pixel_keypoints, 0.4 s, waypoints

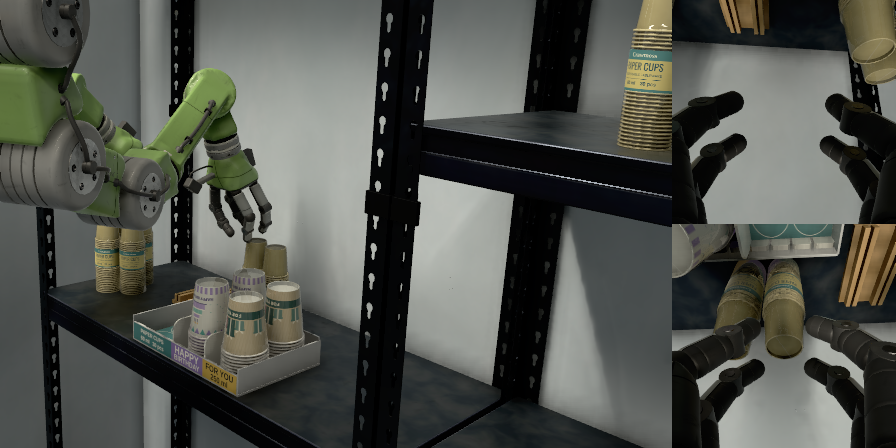R -164 7 1372, 18 87 47, -71 -21 67, 32, tips 18 -24 147, 18 24 147, -18 24 147, -18 -24 147. L -348 -72 1447, 43 56 71, -76 -20 62, 59, tips 18 38 147, 18 -37 147, -18 -38 147, -18 38 147. Base. Camera 1215, 5 -97 -25

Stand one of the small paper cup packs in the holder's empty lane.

R411429525428525519412517516t500500500i500500500m500500500r500500500 L278383500305437501332448499t500500500i500500500m500500500r500500500 B500500500
